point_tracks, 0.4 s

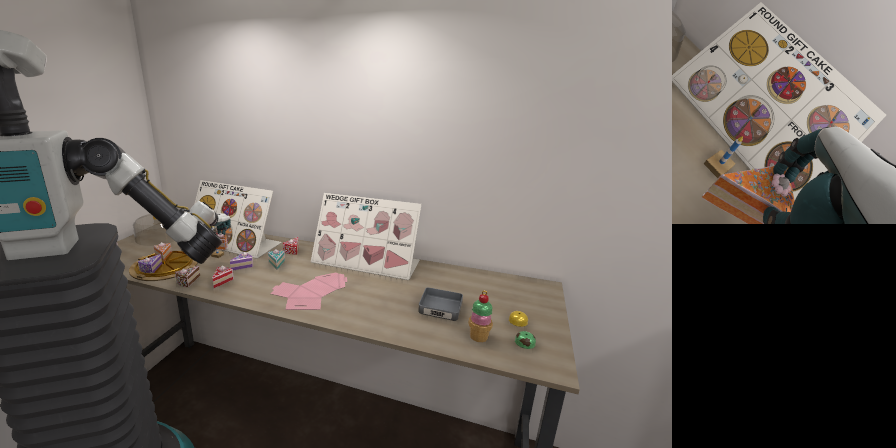R -471 48 1688, 5 78 62, 13 -62 77, 33, tips 15 22 124, 24 70 125, 7 71 125, -10 43 56, -22 42 51. Base. Camera 789, -1 -93 -36
0: (211.7, 211.2, 1.614)
1: (216.2, 239.2, 1.668)
2: (220.7, 230.8, 1.709)
3: (0.015, 0.022, 0.124)
4: (0.024, 0.070, 0.125)
5: (0.007, 0.071, 0.125)
6: (-0.010, 0.043, 0.056)
7: (-0.022, 0.042, 0.051)
base: (0.000, 0.000, 0.000)

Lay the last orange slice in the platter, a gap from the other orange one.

0: (211.5, 211.1, 1.614)
1: (216.6, 237.9, 1.673)
2: (219.9, 231.8, 1.703)
3: (0.017, 0.043, 0.119)
4: (0.022, 0.059, 0.122)
5: (0.007, 0.063, 0.123)
6: (-0.010, 0.044, 0.056)
7: (-0.021, 0.041, 0.052)
base: (0.017, 0.072, 0.106)
